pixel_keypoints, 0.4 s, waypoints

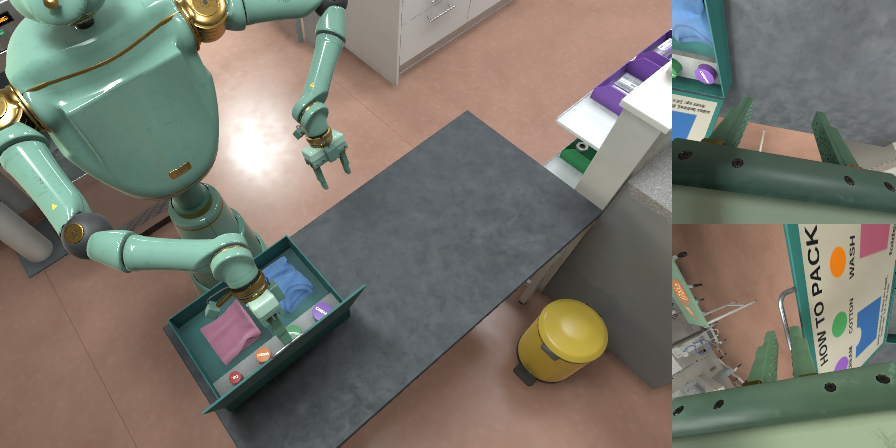R -108 228 991, 43 80 43, -46 -21 86, 16. L -1 -131 1349, 31 71 63, 78 -57 26, 69. Base. Camera 1398, -8 -50 -86

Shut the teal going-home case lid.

R424614512 B500500500
